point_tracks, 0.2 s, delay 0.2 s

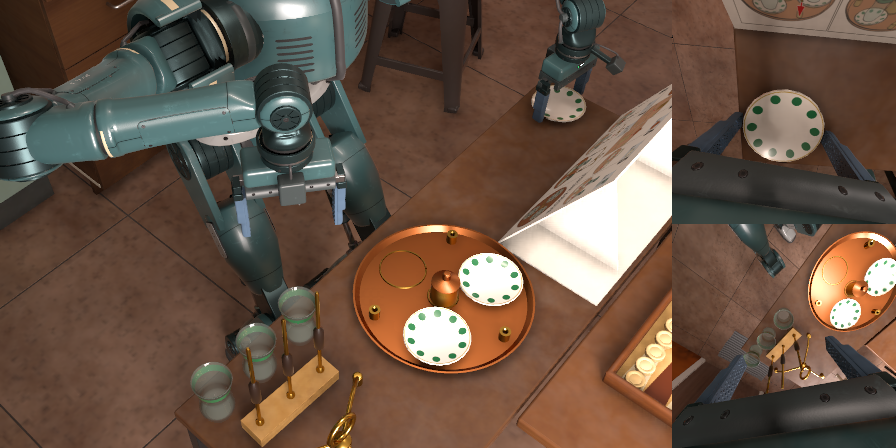R -58 -6 1096, 1 65 76, 99 -13 10, 110. L 435 -239 1633, 1 63 78, -77 50 -40, 110. Base. Camera 1119, -1 -64 -77
0: (285.9, 153.4, 1.005)
1: (241.3, 225.2, 1.089)
2: (339.6, 212.0, 1.103)
10: (571.3, 51.7, 1.540)
11: (535.8, 115.2, 1.607)
12: (579.8, 85.8, 1.659)
base: (0.000, 0.000, 0.000)

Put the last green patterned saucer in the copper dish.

10: (571.0, 52.5, 1.541)
11: (537.2, 114.9, 1.610)
12: (578.0, 87.4, 1.659)
